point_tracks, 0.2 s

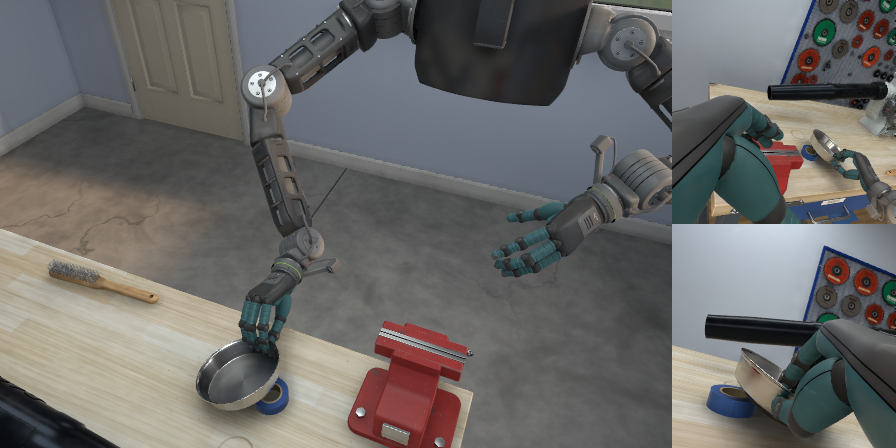R -125 219 937, -9 98 -17, -47 -20 -86, 0, tips 17 44 121, 20 57 124, 4 57 123, -12 57 122. L 280 21 841, -76 23 61, 42 -54 73, 96, tips 15 12 123, 21 -106 124, 4 -106 125, -13 -107 122. Camera 813, 0 -76 -65
0: (273.7, 277.6, 0.958)
1: (269.4, 343.6, 0.945)
2: (263.0, 343.6, 0.928)
3: (0.017, 0.044, 0.121)
4: (0.020, 0.057, 0.124)
5: (0.004, 0.057, 0.123)
6: (-0.012, 0.057, 0.122)
10: (583.9, 218.3, 0.768)
11: (512.7, 216.7, 0.883)
12: (499.7, 256.5, 0.799)
13: (0.015, 0.012, 0.123)
14: (0.021, -0.106, 0.124)
15: (0.004, -0.106, 0.125)
16: (-0.013, -0.107, 0.122)

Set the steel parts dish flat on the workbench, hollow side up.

0: (274.4, 276.3, 0.957)
1: (269.2, 342.3, 0.943)
2: (262.6, 342.1, 0.925)
3: (0.019, 0.065, 0.111)
4: (0.020, 0.040, 0.117)
5: (0.005, 0.050, 0.121)
6: (-0.012, 0.051, 0.119)
10: (583.9, 218.3, 0.768)
11: (512.7, 216.7, 0.883)
12: (499.7, 256.4, 0.799)
